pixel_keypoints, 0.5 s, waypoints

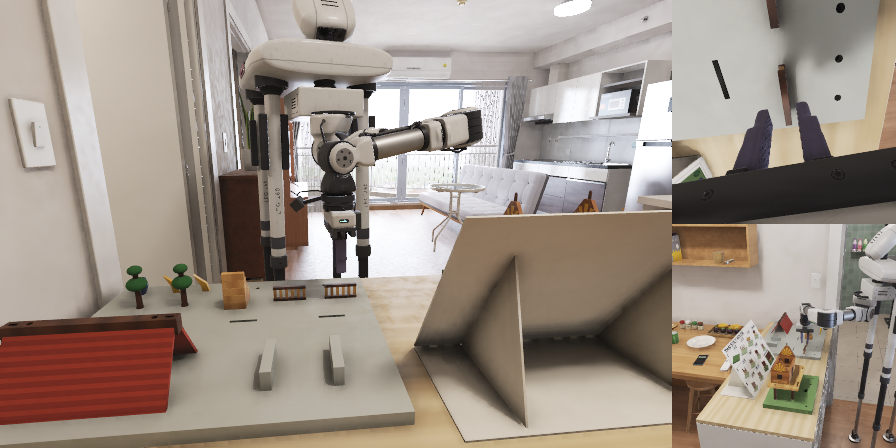R 8 86 712, 2 97 23, -18 -22 96, 26. Base. Camera 344, -1 -97 -23

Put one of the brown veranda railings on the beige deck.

R492494509494582508493569508 B500500500
